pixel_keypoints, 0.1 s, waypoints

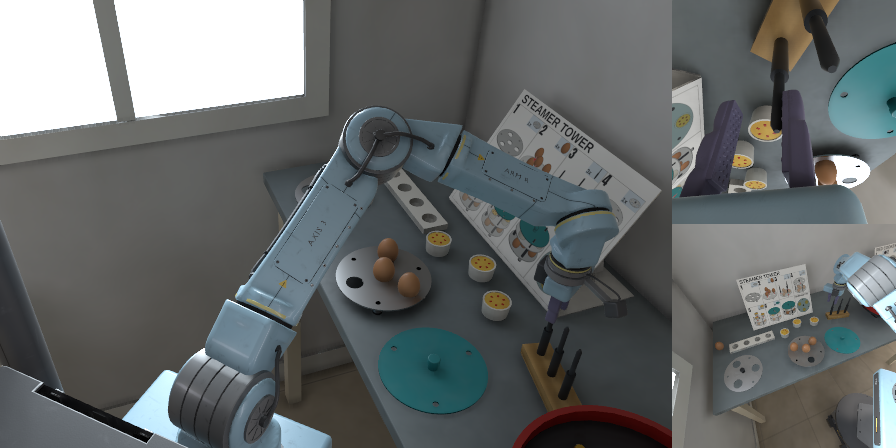R 359 149 1046, -2 80 60, -66 44 -61, 31. Base. Camera 862, 2 -80 -60

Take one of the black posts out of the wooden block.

R732549500717627490712637509 B500500500
